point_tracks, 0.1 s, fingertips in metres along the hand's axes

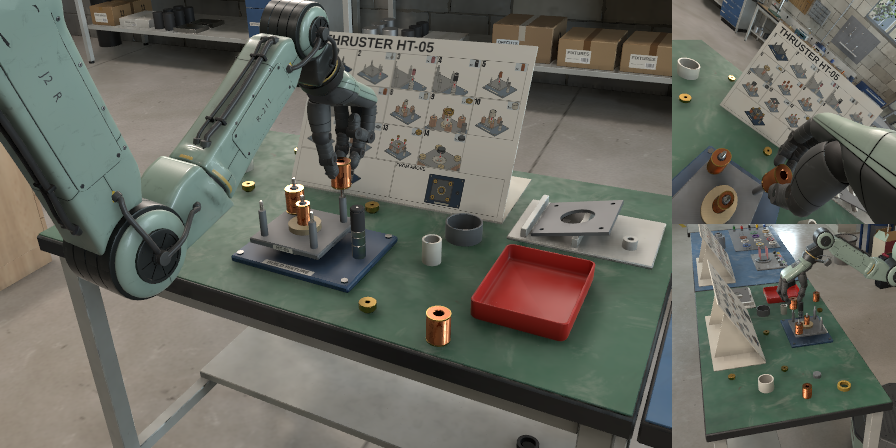R 6 -97 1066, 6 88 47, 50 -43 75, 24, tips 20 34 149, 31 77 150, 9 78 150, -13 51 67. Base. Camera 565, -5 -88 -47
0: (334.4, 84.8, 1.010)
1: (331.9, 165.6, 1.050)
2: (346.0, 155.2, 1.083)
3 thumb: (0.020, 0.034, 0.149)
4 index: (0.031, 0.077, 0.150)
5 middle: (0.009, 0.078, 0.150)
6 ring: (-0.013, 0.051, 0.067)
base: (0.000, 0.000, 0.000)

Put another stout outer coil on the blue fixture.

0: (334.1, 89.8, 1.014)
1: (334.8, 168.3, 1.059)
2: (344.1, 161.3, 1.081)
3 thumb: (0.021, 0.043, 0.146)
4 index: (0.030, 0.072, 0.148)
5 middle: (0.008, 0.073, 0.148)
